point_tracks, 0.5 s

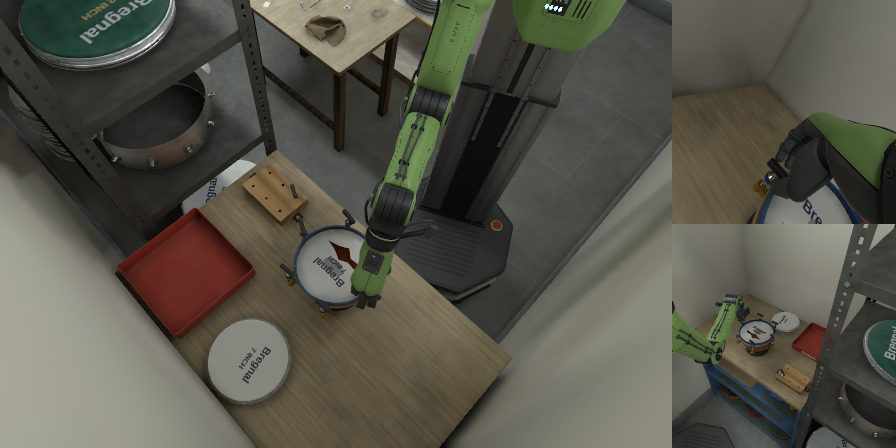R 77 144 986, 0 46 89, -41 81 -42, 22, tips 15 29 125, 24 65 125, 6 65 125, -10 40 66. Base. Camera 1116, 0 -46 -89
0: (375.9, 270.1, 0.879)
1: (374.9, 282.4, 0.994)
2: (367.5, 299.5, 0.977)
3: (0.015, 0.029, 0.125)
4: (0.024, 0.065, 0.125)
5: (0.006, 0.065, 0.125)
6: (-0.010, 0.040, 0.066)
base: (0.000, 0.000, 0.000)

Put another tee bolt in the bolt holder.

0: (375.7, 270.0, 0.879)
1: (373.4, 285.4, 0.991)
2: (368.8, 296.1, 0.980)
3: (0.015, 0.038, 0.125)
4: (0.024, 0.058, 0.125)
5: (0.006, 0.056, 0.125)
6: (-0.010, 0.040, 0.065)
